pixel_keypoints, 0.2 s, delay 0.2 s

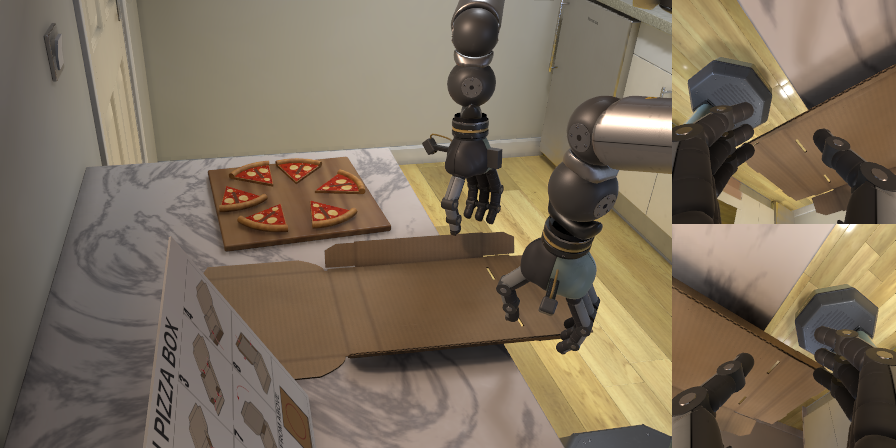R 228 -10 1190, 5 93 37, 67 -30 68, 59, tips 0 -39 145, 23 37 147, 0 38 147, -23 37 147. L 282 135 948, -1 75 66, -89 -31 34, 58, tips 0 38 145, 23 -38 147, 0 -38 147, -23 -37 147. Base. Camera 667, 1 -86 -51

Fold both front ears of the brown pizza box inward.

R641376527620482529656467518t500499500i500500500m500500500r500500500 L755569471698652468760669485t500501500i500499500m500499500r500499500 B500500500
